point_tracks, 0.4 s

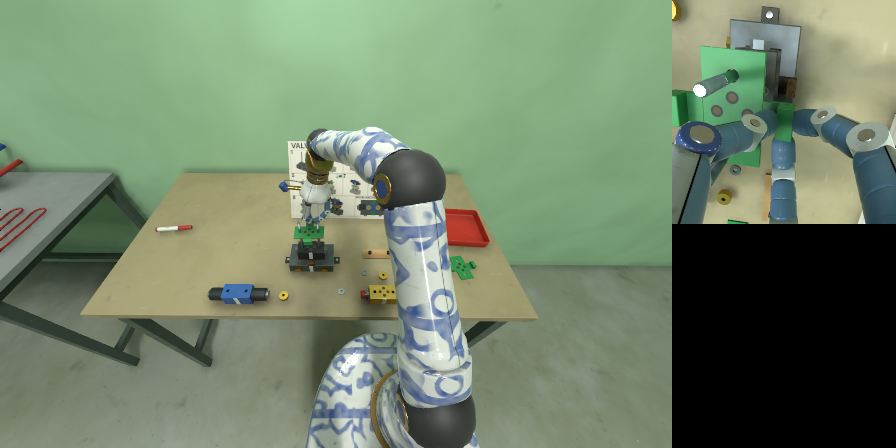R -77 -15 763, -17 73 67, 41 -56 72, 10, tips 0 -13 147, 12 7 146, -11 6 146. Base. Head 0 48. Camera 731, 0 -67 -74
0: (315.0, 187.1, 0.683)
1: (308.5, 220.9, 0.753)
2: (313.1, 215.8, 0.774)
3: (0.000, -0.013, 0.147)
4: (0.012, 0.007, 0.146)
5: (-0.011, 0.006, 0.146)
base: (0.000, 0.000, 0.000)
head: (0.001, 0.839)

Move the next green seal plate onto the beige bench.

0: (313.7, 170.6, 0.642)
1: (307.8, 207.2, 0.715)
2: (311.0, 203.8, 0.729)
3: (0.000, 0.002, 0.140)
4: (-0.003, -0.004, 0.137)
5: (0.003, -0.002, 0.137)
